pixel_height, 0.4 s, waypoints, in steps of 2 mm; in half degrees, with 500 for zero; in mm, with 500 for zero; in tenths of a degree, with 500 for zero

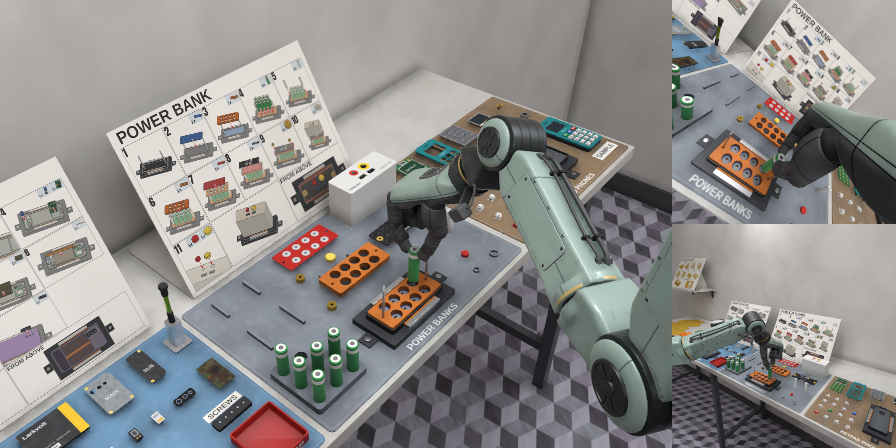R 103 741 840, 0 100 1, -77 -1 63, 3, tips 20 40 148, 21 72 150, 8 54 75, -13 51 67. Base. Camera 1665, -2 64 77, 100 3 0

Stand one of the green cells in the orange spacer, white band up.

R414253455501500500497t502512497i502488496m500500500r500500500
